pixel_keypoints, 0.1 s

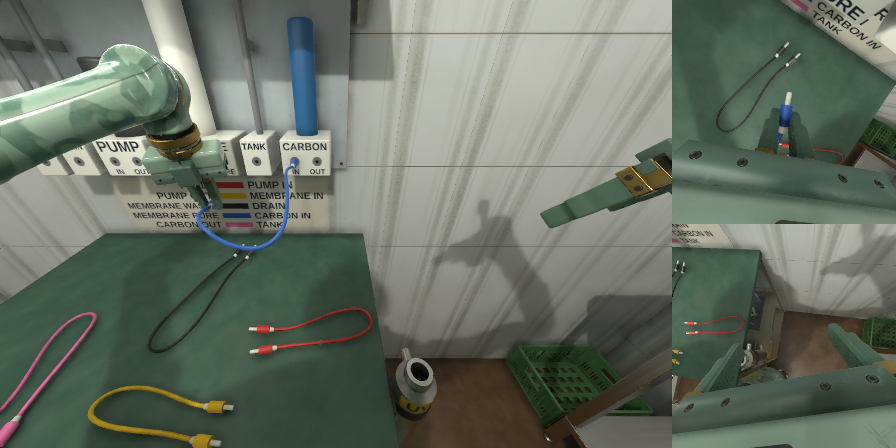R 307 -20 271, -20 41 89, 94 -18 29, 110. L -251 -41 451, -2 67 74, 97 -18 19, 13. Base. Head 0 33. Camera 454, 0 -84 -55

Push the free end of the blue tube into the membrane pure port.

R901358498 L331352421374438452364439463 B500500500
